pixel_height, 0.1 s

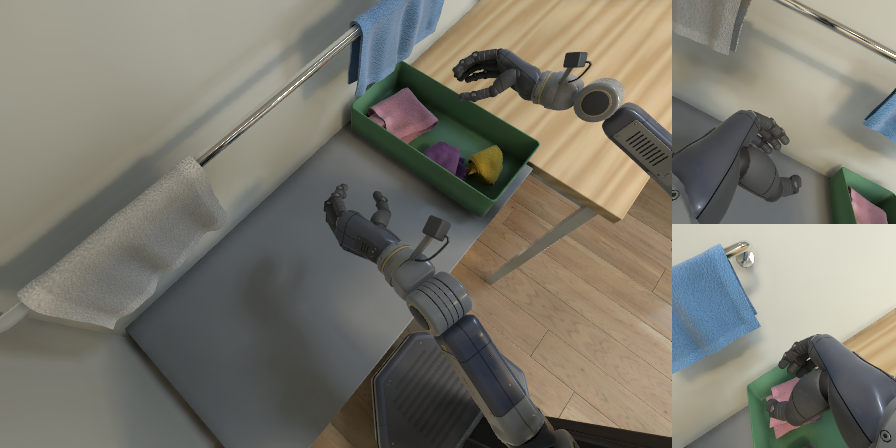R 243 571 554, -90 44 -2, -7 -11 99, 45, tips 15 17 124, 21 77 125, 4 77 125, -13 78 122, -28 79 109. L 28 572 302, 5 44 90, 99 11 -11, 45, tips 15 -17 124, 21 -77 125, 4 -77 125, -12 -78 122, -28 -79 109. Camera 775, -2 92 40, 100 3 0

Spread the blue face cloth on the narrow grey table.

R464081209495504510499t500499500i500500500m500500500r500500500l500500500 L369183208511492495499t500500500i500501500m500500500r500500500l500500500
